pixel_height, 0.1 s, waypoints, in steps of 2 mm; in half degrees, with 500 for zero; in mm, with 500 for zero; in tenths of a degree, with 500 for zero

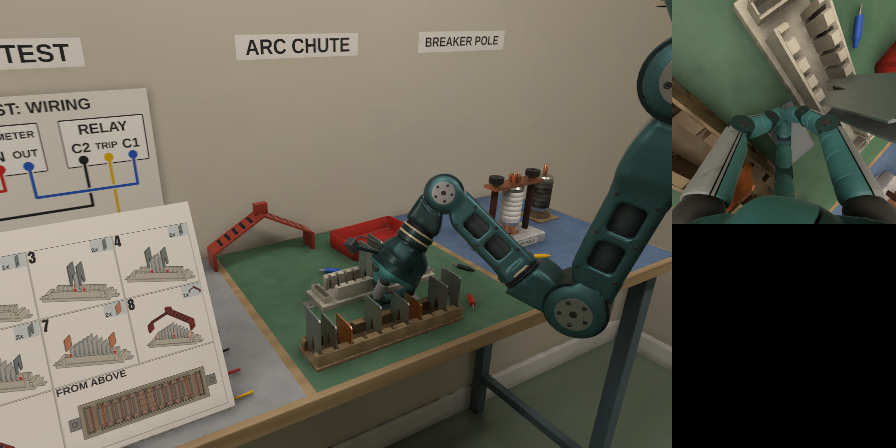R 85 483 814, -23 89 40, 59 -20 78, 0, tips 0 -6 153, 8 4 153, -7 4 153. Base. Camera 1361, 0 38 93, 100 1 0

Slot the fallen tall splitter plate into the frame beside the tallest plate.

R393293439485493501500t500511494i487493493m513492492 B500500499
